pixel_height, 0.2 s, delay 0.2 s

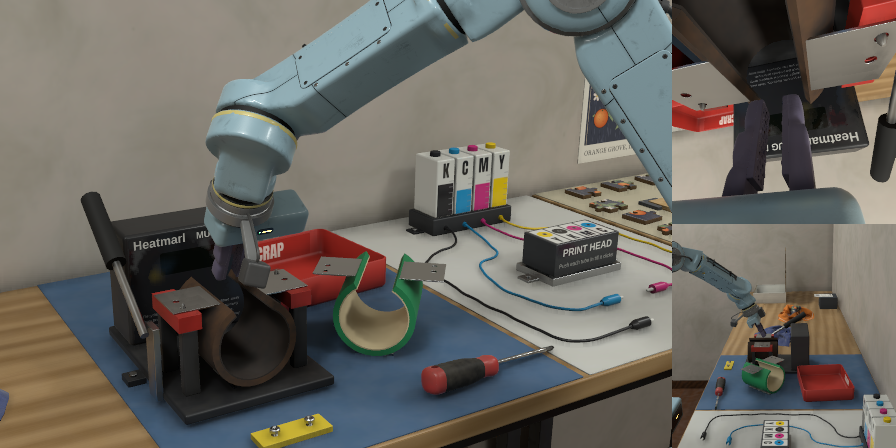R -121 357 946, -23 89 39, -86 0 -51, 12. Camera 497, 0 31 95, 100 0 0

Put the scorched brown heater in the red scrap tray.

R223265140502500501500
